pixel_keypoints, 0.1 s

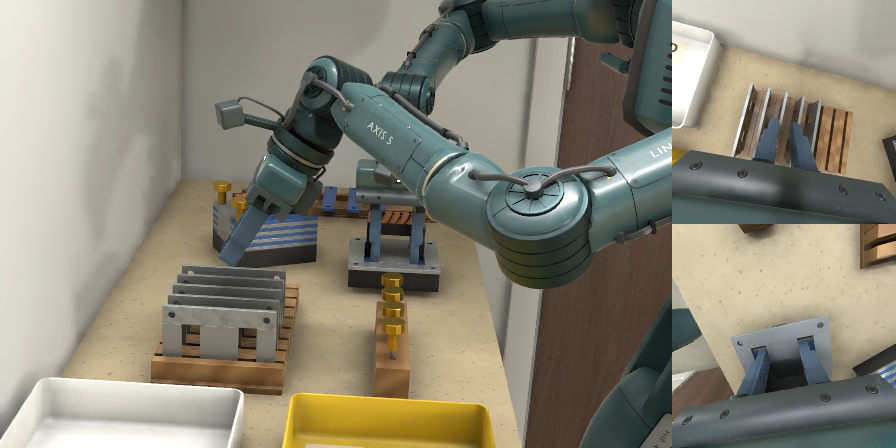R 77 39 1470, -5 95 32, -100 -6 3, 40. L -112 27 1219, -54 79 29, 3 -32 95, 17. Base. Camera 553, 5 -95 -32

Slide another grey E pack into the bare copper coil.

R563411502575542503540540502 L455403500 B500500500
